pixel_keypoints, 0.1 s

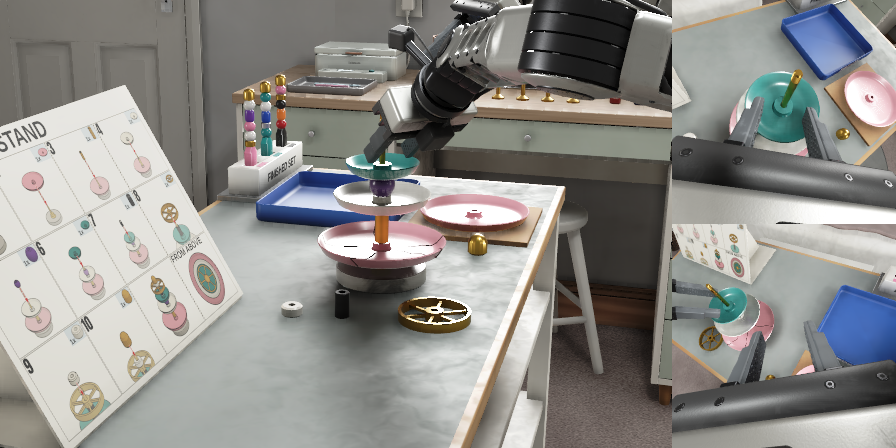R 149 -238 1489, -71 70 -8, -37 -27 89, 46. L 70 -95 1327, -38 42 83, 87 -15 47, 46. Base. Camera 484, 0 -96 -30

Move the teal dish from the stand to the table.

R661164500 L590328512569394511526403512 B500500500
